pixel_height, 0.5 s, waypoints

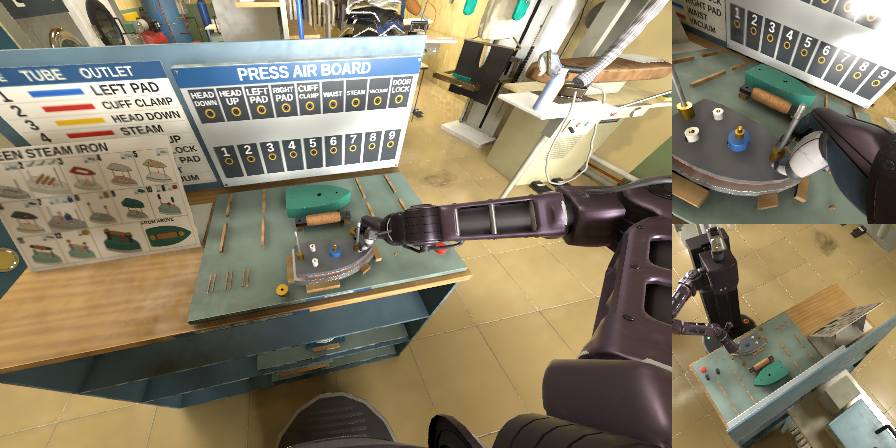R 54 441 340, -37 93 -7, -18 0 98, 3, tips 11 28 104, 16 49 106, 6 37 53, -8 36 47, -18 35 43. Base. Head -6 47. Camera 518, 0 73 68, 100 0 0

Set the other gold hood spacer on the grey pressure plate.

R357243077500500500506t500496500i500505500m500500500r500500500l500500500 B500500500
